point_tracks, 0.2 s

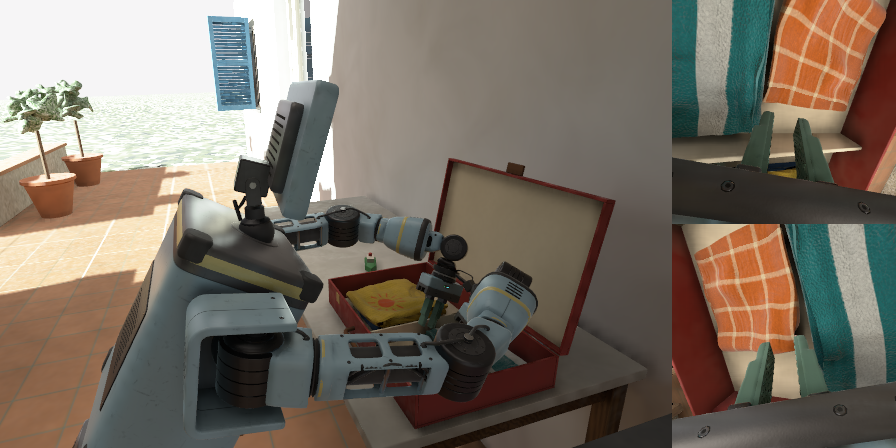R 289 302 1005, -44 84 32, 87 29 41, 21. L 241 259 1132, -34 94 3, -86 -30 -41, 21. Base. Camera 1480, -3 -95 -31
0: (486.5, 312.2, 0.966)
1: (451.7, 350.3, 0.996)
2: (464.9, 353.3, 1.013)
10: (441.9, 278.5, 1.128)
11: (420.3, 319.6, 1.123)
12: (432.4, 322.7, 1.140)
base: (0.000, 0.000, 0.000)

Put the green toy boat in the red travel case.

0: (480.9, 305.3, 0.953)
1: (448.8, 346.6, 0.982)
2: (463.8, 348.9, 0.999)
10: (435.9, 271.9, 1.119)
11: (415.3, 313.8, 1.120)
12: (428.8, 316.3, 1.137)
